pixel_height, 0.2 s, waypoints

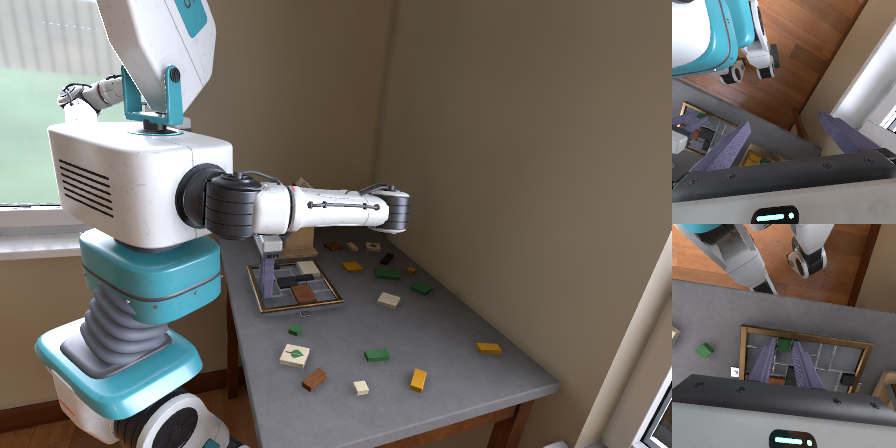R -139 516 846, 0 100 0, -36 0 93, 32. L -440 276 1013, 0 100 0, -84 0 54, 128. Base. Camera 548, 3 35 94, 100 -9 0

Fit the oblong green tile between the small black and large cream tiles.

R266284045500500500506 L171175272 B500500500
